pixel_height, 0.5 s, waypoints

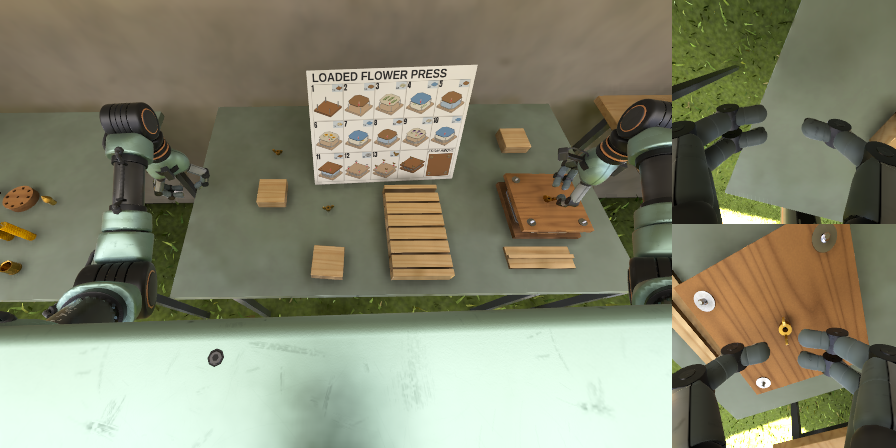R 574 588 382, 0 100 0, 36 0 93, 24, tips 0 -21 129, 12 20 130, -12 20 131. L -392 610 405, 0 100 0, 93 0 38, 30, tips 0 24 130, 12 -23 131, -12 -23 131. Base. Camera 683, 0 89 45, 100 0 0

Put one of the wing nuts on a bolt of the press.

R545200054500494500501t500500500i500500500m500500500 L190190073500500500501t500501500i500499500m500500500 B500500500
